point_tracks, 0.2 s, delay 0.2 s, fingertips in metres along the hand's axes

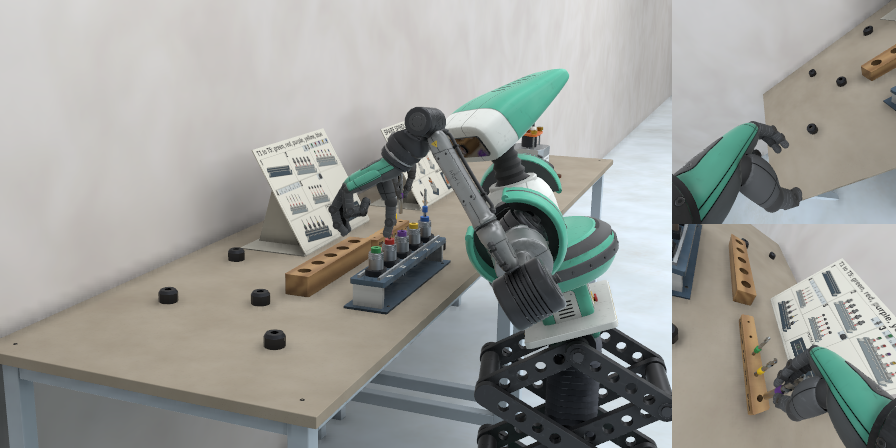R 181 -85 2688, 0 97 26, -90 11 -42, 5, tips 15 35 124, 24 55 125, 6 55 125, -10 42 56, -22 42 51. L 53 8 1687, 0 97 25, 96 7 -28, 60, tips 15 -9 124, 24 -84 125, 7 -84 125, -10 -41 66, -22 -39 60. Base. Camera 1473, 0 -97 -24
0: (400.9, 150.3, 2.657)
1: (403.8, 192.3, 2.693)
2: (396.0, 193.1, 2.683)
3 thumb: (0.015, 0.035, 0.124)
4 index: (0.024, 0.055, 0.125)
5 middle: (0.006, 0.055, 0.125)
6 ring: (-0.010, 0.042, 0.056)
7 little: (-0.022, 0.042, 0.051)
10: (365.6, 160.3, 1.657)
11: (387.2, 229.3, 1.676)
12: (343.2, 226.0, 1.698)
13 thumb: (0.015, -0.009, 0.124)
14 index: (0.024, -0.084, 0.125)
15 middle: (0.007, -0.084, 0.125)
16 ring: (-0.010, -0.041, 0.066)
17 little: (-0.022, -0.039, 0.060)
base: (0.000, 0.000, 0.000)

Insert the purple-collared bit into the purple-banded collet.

0: (401.5, 119.9, 2.597)
1: (403.2, 163.2, 2.633)
2: (397.8, 164.1, 2.621)
3 thumb: (0.015, 0.045, 0.121)
4 index: (0.022, 0.050, 0.123)
5 middle: (0.006, 0.051, 0.123)
6 ring: (-0.010, 0.043, 0.056)
7 little: (-0.021, 0.041, 0.052)
10: (365.7, 159.8, 1.657)
11: (387.3, 228.9, 1.676)
12: (343.3, 225.5, 1.698)
15 middle: (0.007, -0.085, 0.125)
17 little: (-0.021, -0.039, 0.060)
